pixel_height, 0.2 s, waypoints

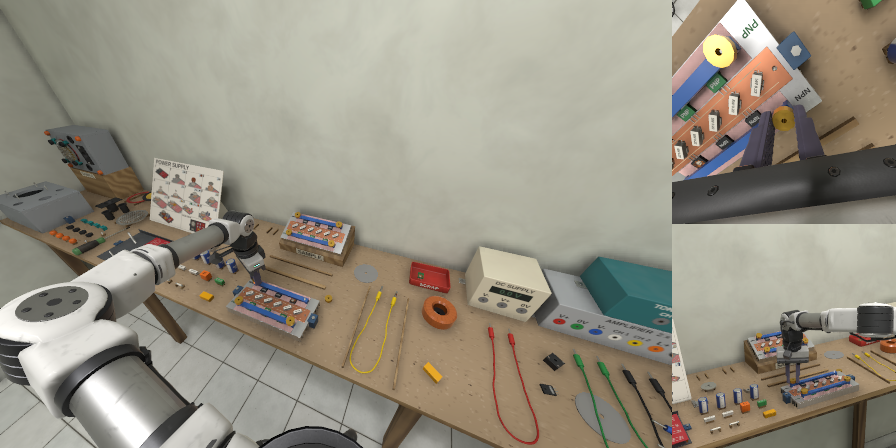R -264 579 489, 0 100 0, -66 0 75, 22. Base. Camera 637, 0 59 81, 100 0 0

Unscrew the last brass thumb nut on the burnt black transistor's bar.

R255278058500466500510 B500500500
